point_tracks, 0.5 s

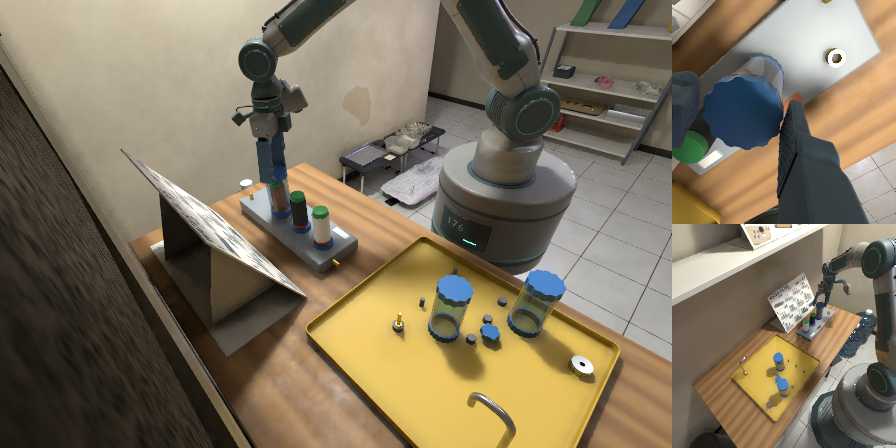R -144 -144 824, 5 77 63, 21 -63 75, 64. Base. Camera 569, -4 -77 -64
0: (269.3, 119.2, 0.748)
1: (271.9, 174.2, 0.793)
2: (283.2, 157.7, 0.855)
base: (0.000, 0.000, 0.000)

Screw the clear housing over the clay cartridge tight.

0: (269.1, 119.5, 0.745)
1: (273.2, 172.7, 0.797)
2: (281.8, 159.5, 0.846)
